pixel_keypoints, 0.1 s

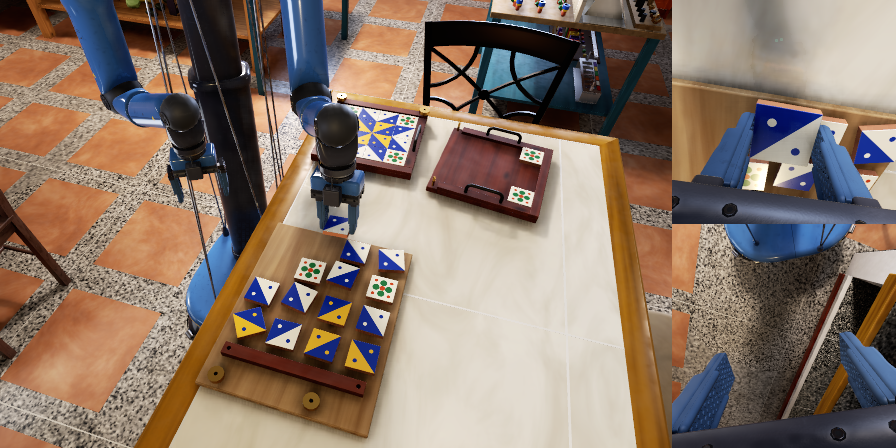R -314 -76 1104, 0 67 74, 98 -16 15, 94. L 5 -1 956, 2 77 64, 96 17 -23, 51. Base. Camera 1793, 1 -67 -74

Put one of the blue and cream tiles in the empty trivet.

R356392500343456500391446500 L522405515539484510509478511 B500500500
